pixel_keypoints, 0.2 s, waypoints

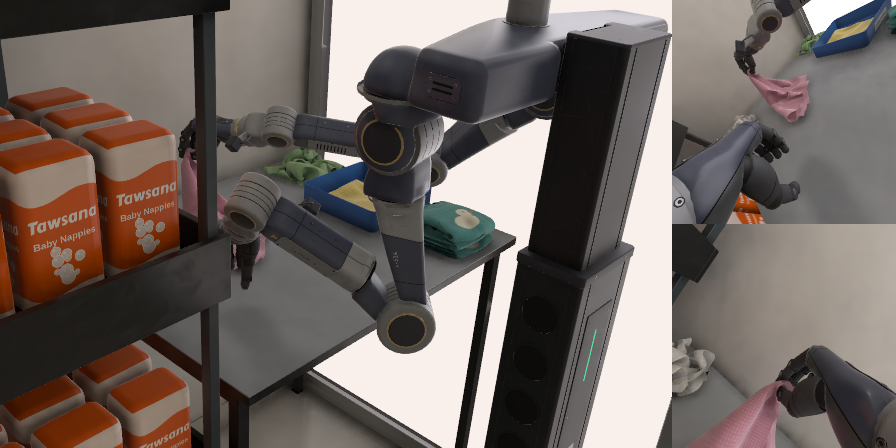R -315 -147 1630, -57 59 57, -70 -71 4, 0, tips 16 45 122, 22 57 126, 4 55 125, -12 50 122, -27 52 109. L -165 82 1317, -9 85 52, 33 52 -79, 44, tips 15 -17 124, 21 -76 125, 4 -76 125, -13 -77 122, -28 -78 110. Base. Camera 1560, 6 -90 -44

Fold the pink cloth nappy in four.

R376350494351414491345404491t502514494i498487495m500495497 L407481500410586499401553502t500500500i500500500m500499500r500500500l500500500 B500500500
